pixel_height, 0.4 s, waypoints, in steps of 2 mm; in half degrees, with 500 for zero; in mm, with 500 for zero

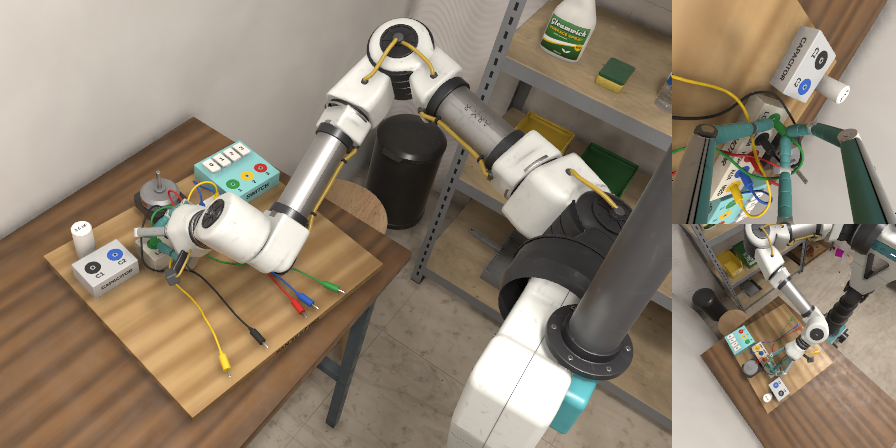R -201 898 749, -51 70 50, -52 -71 47, 14, tips 0 -23 200, 7 6 197, -7 6 197. Camera 1807, 10 74 67, 99 -13 0

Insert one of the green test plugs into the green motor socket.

R157241445499500499502t500500500i483492493m517492493
